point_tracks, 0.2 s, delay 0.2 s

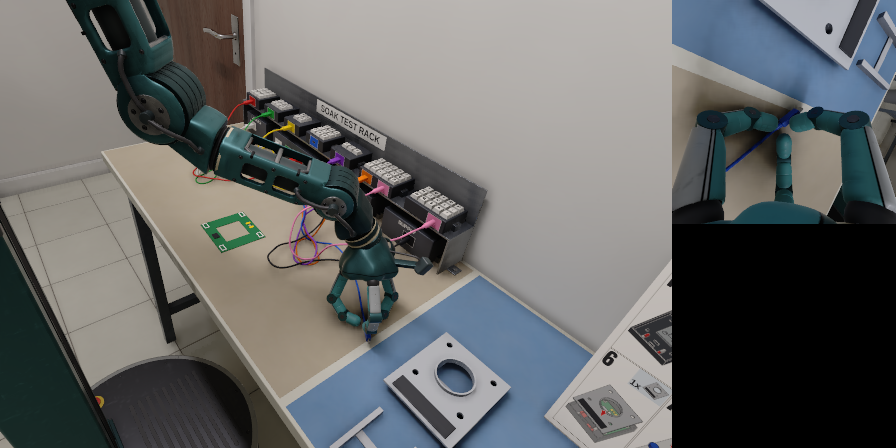R 50 176 685, -3 98 17, -78 9 -61, 17, tips 0 -17 137, 14 8 136, -15 9 136. Base. Camera 554, 9 -79 -60
0: (367.1, 258.0, 0.664)
1: (372.3, 324.0, 0.696)
2: (356.2, 329.4, 0.674)
3: (0.000, -0.017, 0.137)
4: (0.014, 0.008, 0.136)
5: (-0.015, 0.009, 0.136)
base: (0.000, 0.000, 0.000)

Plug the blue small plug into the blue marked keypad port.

0: (366.5, 258.2, 0.664)
1: (372.9, 323.8, 0.697)
2: (357.7, 329.9, 0.673)
5: (-0.016, 0.009, 0.137)
